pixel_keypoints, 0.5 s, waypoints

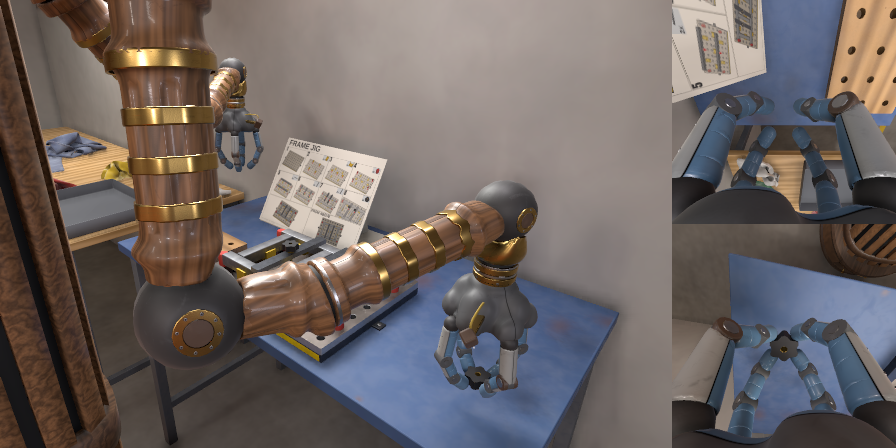R 226 241 713, 0 92 39, -23 -38 89, 33, tips 0 -26 178, 26 -1 178, 0 26 178, -26 0 179. L -312 -196 1454, -1 92 39, 5 39 -92, 42, tips 0 31 179, 31 0 179, 0 -30 179, -31 0 179. Base. Camera 1454, 1 -92 -39

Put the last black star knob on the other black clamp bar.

R589562631591657642574643605t500508496i485501493m500488494r515500493 L401353500402414497405404503t500500500i500500500m500500500r500500500 B500500500
